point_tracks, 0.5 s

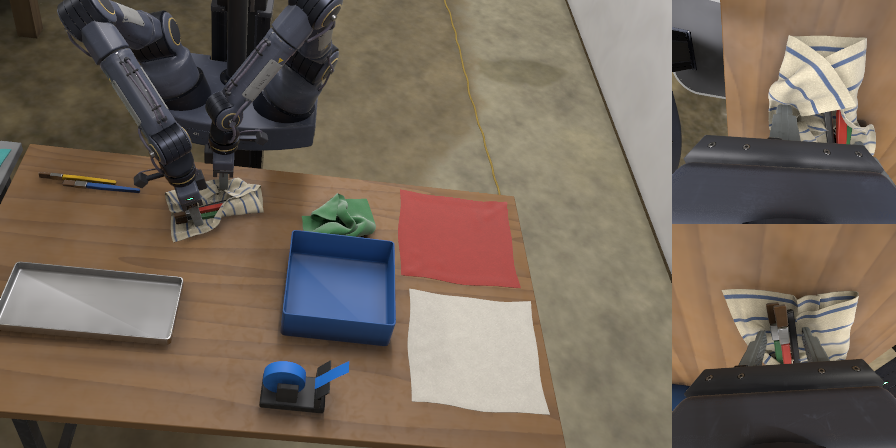R -329 -28 1664, 8 62 78, -37 -71 60, 51. L -274 -99 1743, -12 68 72, 8 73 -68, 0. Base. Camera 1248, 12 -68 -73
0: (181.4, 176.4, 1.571)
1: (197.6, 221.8, 1.643)
2: (190.2, 200.6, 1.685)
10: (223.0, 145.5, 1.656)
11: (222.6, 185.6, 1.737)
12: (222.9, 179.9, 1.750)
base: (0.000, 0.000, 0.000)

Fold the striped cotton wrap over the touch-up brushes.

0: (181.4, 176.0, 1.571)
1: (197.2, 220.0, 1.645)
2: (190.7, 201.6, 1.683)
10: (223.2, 146.0, 1.658)
11: (222.8, 186.2, 1.737)
12: (223.1, 179.9, 1.752)
